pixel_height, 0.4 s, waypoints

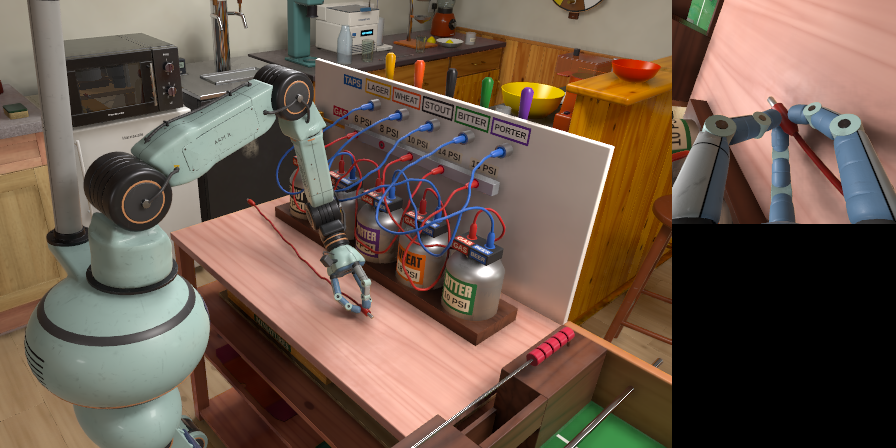R 85 810 1101, 39 63 -67, -44 77 47, 10, tips 0 -12 144, 14 5 146, -12 2 144. Base. Camera 844, 1 47 88, 100 -3 0

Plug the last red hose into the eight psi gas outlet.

R356306045496499504490t500507497i481493489m517496490
